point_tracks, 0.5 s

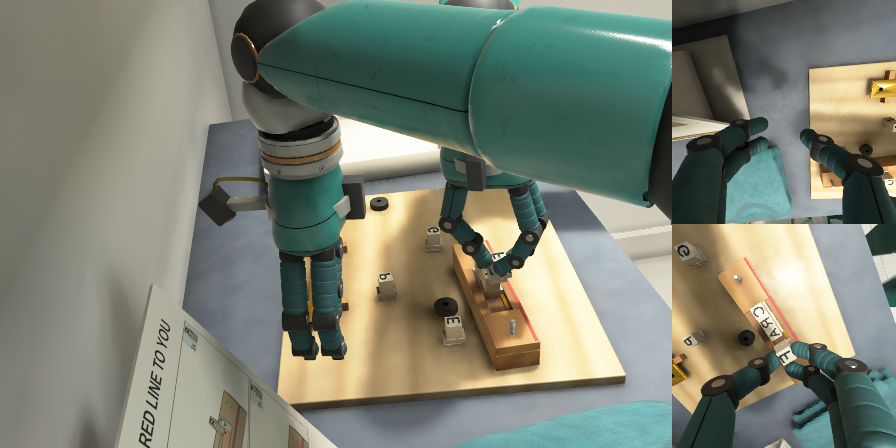R 162 32 749, 18 84 51, 90 7 -43, 6, tips 0 -12 145, 12 15 147, -12 8 145. L -8 83 612, 11 87 48, 14 -49 86, 33, tips 0 26 146, 12 -25 147, -12 -24 146. Base. Camera 526, -11 -85 -51
0: (485.5, 148.7, 0.688)
1: (481.3, 253.1, 0.755)
2: (507.1, 255.5, 0.744)
3: (0.000, -0.012, 0.145)
4: (0.012, 0.015, 0.147)
5: (-0.012, 0.008, 0.145)
10: (307.1, 194.2, 0.554)
11: (330.4, 303.9, 0.635)
12: (321.1, 342.7, 0.589)
13: (0.000, 0.026, 0.146)
14: (0.012, -0.025, 0.147)
15: (-0.012, -0.024, 0.146)
base: (0.000, 0.000, 0.000)

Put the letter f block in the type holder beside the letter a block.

0: (464.2, 173.6, 0.699)
1: (479.7, 271.5, 0.765)
2: (498.7, 271.6, 0.755)
3: (0.000, -0.007, 0.144)
4: (0.012, 0.008, 0.145)
10: (307.0, 194.1, 0.554)
11: (330.3, 304.0, 0.634)
12: (321.0, 342.6, 0.589)
